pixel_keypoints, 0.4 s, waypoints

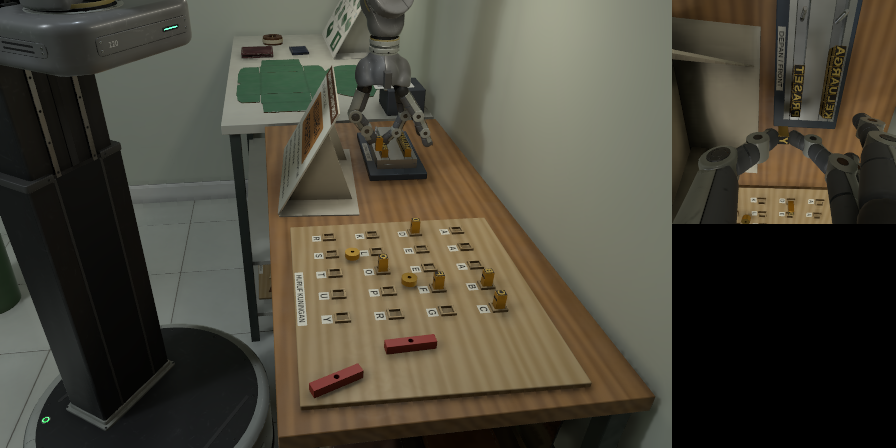R 95 -194 1163, -1 85 53, 100 -4 7, 9, tips 0 -18 175, 30 98 176, 0 14 178, -30 98 176. Base. Camera 1372, 0 -85 -53

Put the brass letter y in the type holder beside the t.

R546265568539343565548343564t500510496i500500500m500483493r500500500 B500500500
